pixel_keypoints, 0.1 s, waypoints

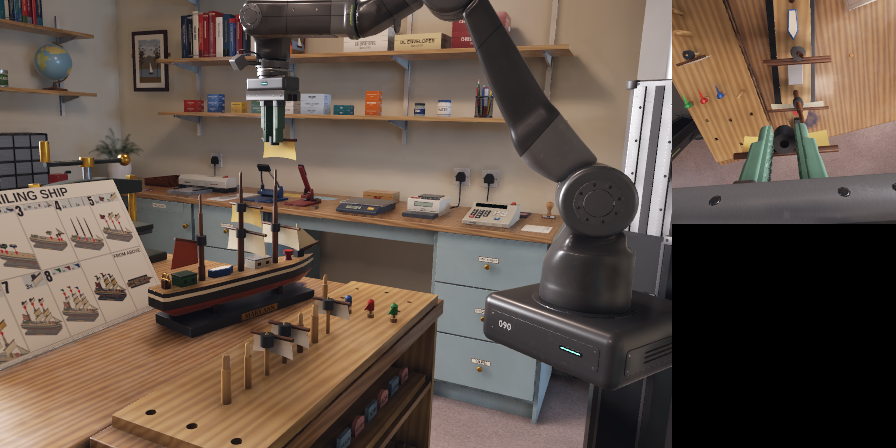R -132 -183 1170, -2 98 18, -78 -13 61, 20. Base. Camera 403, 3 -98 -18

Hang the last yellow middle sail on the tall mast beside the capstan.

R437285519443371521432371517 B500500500
